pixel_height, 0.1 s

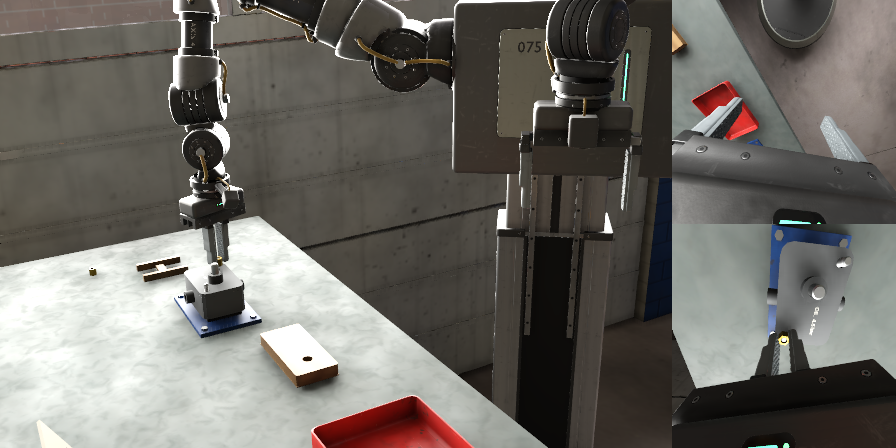R -240 534 1284, 0 100 0, -70 0 -71, 14. L 288 318 907, 0 100 0, 97 0 -22, 110. Base. Camera 619, -2 35 94, 100 4 0

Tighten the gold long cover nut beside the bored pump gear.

R217256084500496500486 L575198300 B500500500
